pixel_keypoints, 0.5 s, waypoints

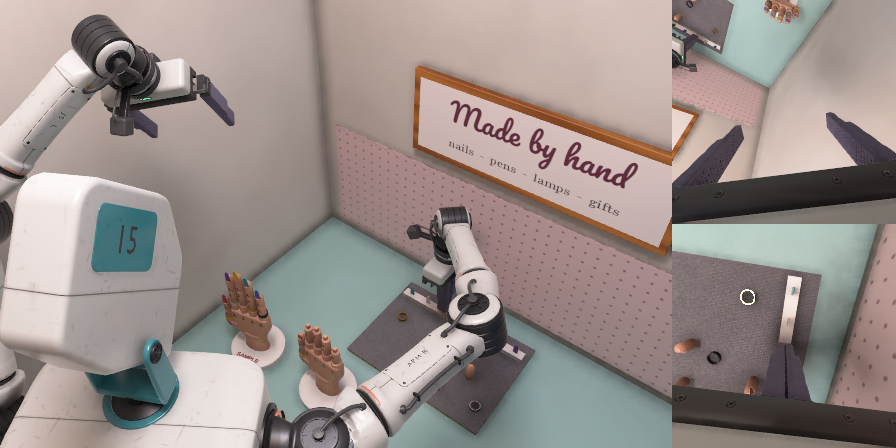R 248 185 1377, 6 73 68, 65 -55 53, 1. L -247 -171 1017, 19 22 96, -98 12 17, 128. Base. Camera 1930, -6 -73 -68

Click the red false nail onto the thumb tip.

R561526395558590403562584401 L320303500 B500500500
